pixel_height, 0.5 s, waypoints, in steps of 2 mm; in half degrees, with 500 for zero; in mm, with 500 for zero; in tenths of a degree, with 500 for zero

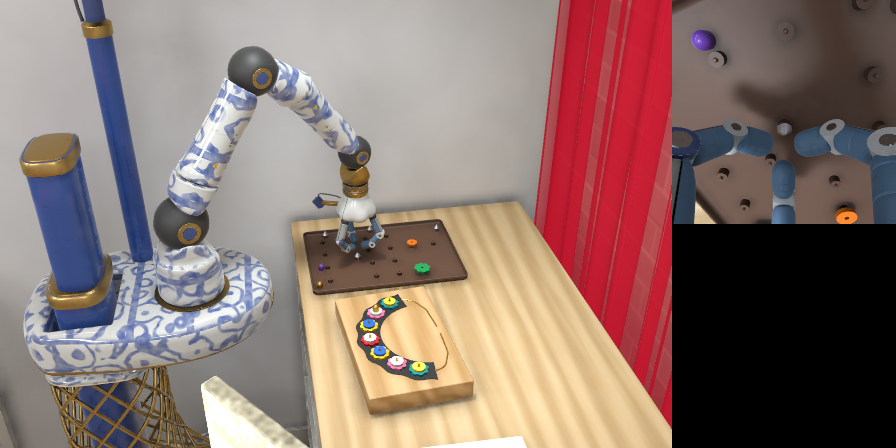R 15 993 1537, 0 100 0, 68 0 73, 19, tips 0 -18 132, 15 9 132, -15 8 132. Base. Camera 1871, -2 52 86, 100 4 0

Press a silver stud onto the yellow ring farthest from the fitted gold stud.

R356255425500500500499t500501500i500500500m500500500 B500500500
